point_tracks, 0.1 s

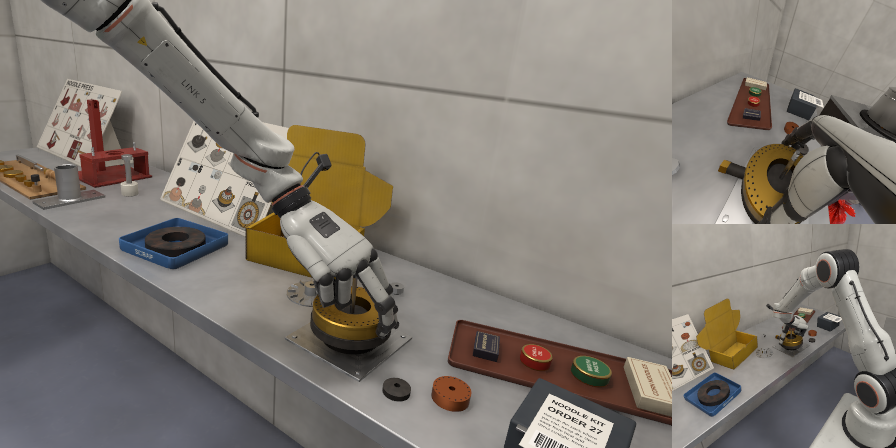R 28 137 814, 14 85 51, 71 27 -65, 129, tips 21 -9 177, 34 142 179, 8 141 178, -15 61 80, -31 60 72. Camera 1285, 7 -93 -36
0: (342.4, 245.2, 0.753)
1: (321.4, 287.7, 0.863)
2: (385.8, 321.3, 0.766)
3: (0.021, -0.009, 0.177)
4: (0.034, 0.142, 0.179)
5: (0.008, 0.141, 0.178)
6: (-0.015, 0.061, 0.080)
7: (-0.031, 0.060, 0.072)

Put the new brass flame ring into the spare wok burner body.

0: (342.5, 245.5, 0.753)
1: (324.0, 289.2, 0.857)
2: (381.5, 319.9, 0.771)
3: (0.023, 0.035, 0.182)
4: (0.031, 0.119, 0.182)
5: (0.008, 0.118, 0.178)
6: (-0.014, 0.060, 0.080)
